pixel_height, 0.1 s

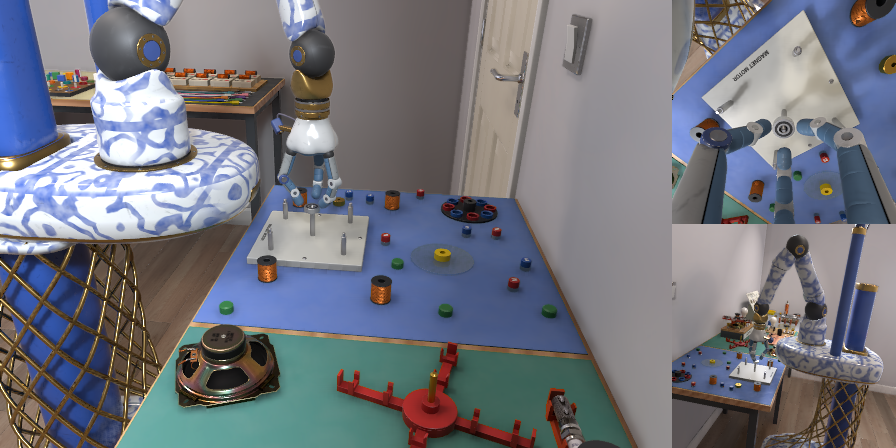R -38 378 897, 0 100 -1, 95 1 31, 34, tips 0 -25 147, 22 13 147, -22 13 147. Base. Camera 471, 1 44 90, 100 -1 0

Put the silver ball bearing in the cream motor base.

R312195093500500500491t500505500i494496500m506496500
